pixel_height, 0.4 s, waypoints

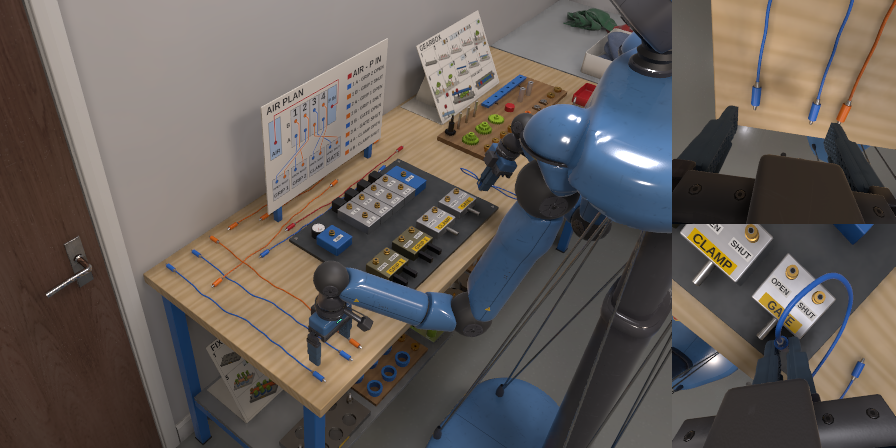R 461 1165 1505, -35 94 3, -20 -11 97, 11. L 6 1194 926, 0 100 0, 65 0 76, 94. Base. Camera 1279, 1 66 75, 100 -2 0

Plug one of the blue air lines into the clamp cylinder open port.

R438193120482484530489 L329344085 B500500500
